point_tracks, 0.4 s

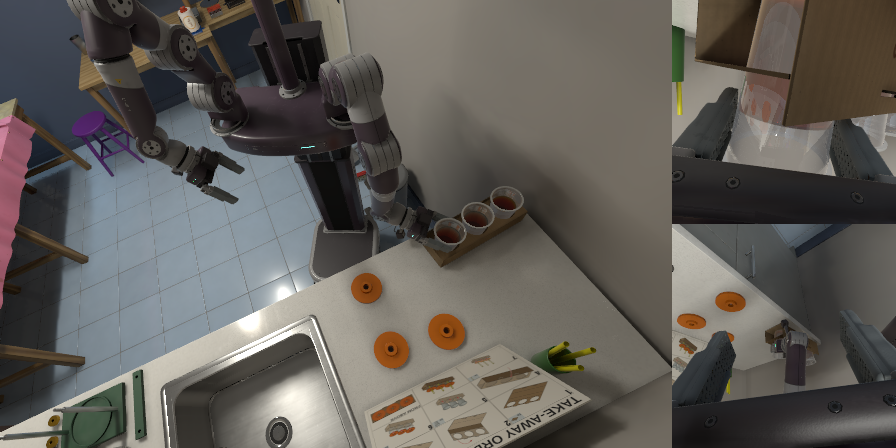R -284 -112 888, 68 37 63, 2 -87 49, 94. L 350 38 966, 92 38 -6, 38 -84 39, 78. Base. Camera 998, -18 -49 -85
0: (193.6, 162.3, 0.812)
1: (230.8, 200.2, 0.861)
2: (238.0, 167.4, 0.916)
10: (412.2, 220.3, 0.974)
11: (452.4, 221.9, 0.986)
12: (444.9, 249.2, 0.947)
base: (0.000, 0.000, 0.000)

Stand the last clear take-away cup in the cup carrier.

0: (193.2, 162.3, 0.813)
1: (230.4, 200.1, 0.861)
2: (237.6, 167.4, 0.917)
10: (412.2, 221.3, 0.983)
11: (452.3, 221.5, 0.998)
12: (443.9, 251.9, 0.954)
